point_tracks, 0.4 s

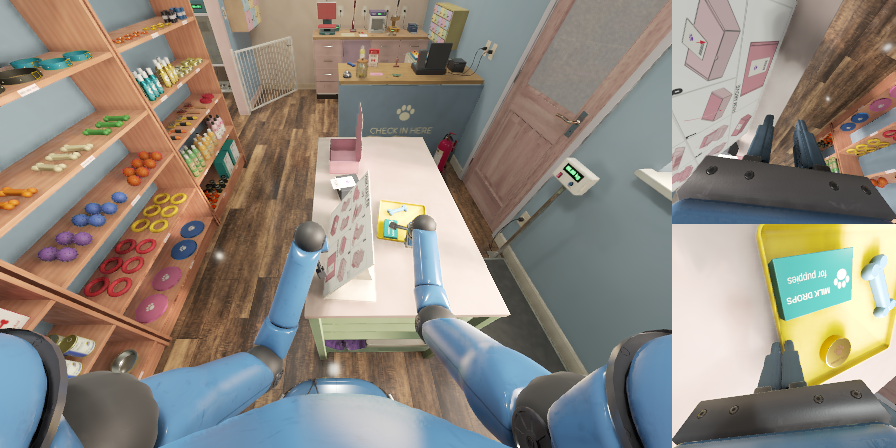R 307 74 955, 7 31 95, 18 -94 29, 5. L -80 90 758, -7 27 96, -98 15 -12, 30. Base. Head 0 50. Camera 1659, 0 -64 -76
0: (414.3, 232.9, 0.841)
1: (406.7, 243.3, 0.951)
2: (407.2, 237.5, 0.959)
10: (310.4, 243.2, 0.642)
11: (304.2, 250.7, 0.755)
12: (318.7, 248.3, 0.761)
base: (0.000, 0.000, 0.000)
head: (0.002, 0.872)

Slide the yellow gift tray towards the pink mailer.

0: (409.9, 221.7, 0.882)
1: (403.0, 233.4, 0.992)
2: (403.9, 224.5, 1.002)
10: (310.6, 242.9, 0.643)
11: (304.4, 250.6, 0.756)
12: (318.9, 248.2, 0.762)
head: (0.003, 0.872)
